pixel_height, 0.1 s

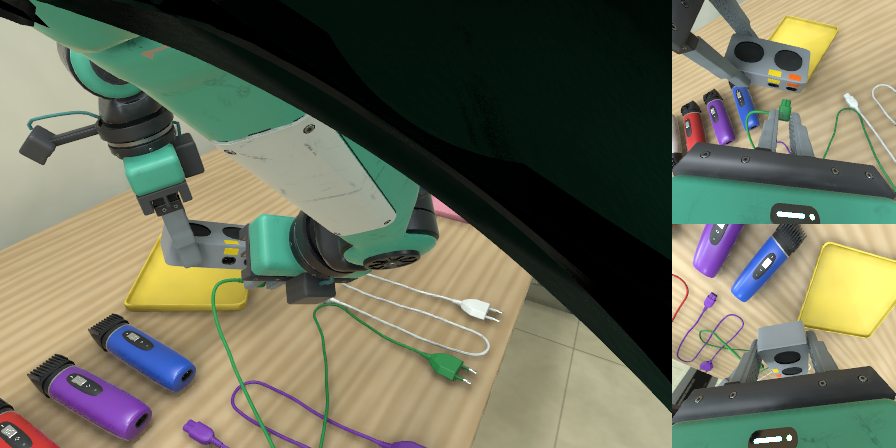R -166 293 451, 16 98 7, -41 0 91, 56. L -74 310 405, -52 69 50, 84 34 42, 15. Camera 439, 1 51 86, 100 -1 0

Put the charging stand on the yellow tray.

R184241146500498500490 L262275129499502500485
